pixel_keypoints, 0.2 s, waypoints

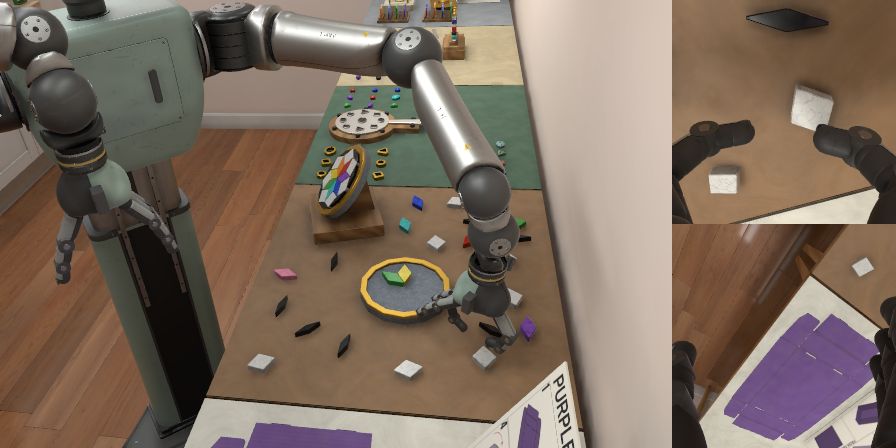R -312 42 897, 8 82 57, 86 -34 37, 126, tips 0 -75 145, 23 74 147, 0 74 147, -23 74 147. L 243 198 1100, 2 79 61, 73 41 -55, 38, tips 0 29 129, 23 -102 129, 0 -27 131, -23 -103 129. Base. Camera 851, -8 -82 -57

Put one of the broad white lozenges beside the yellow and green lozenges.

R256435500229571500330516500 L652608494656694495631670494t500500500i500500500m500500500r500501500 B500500500
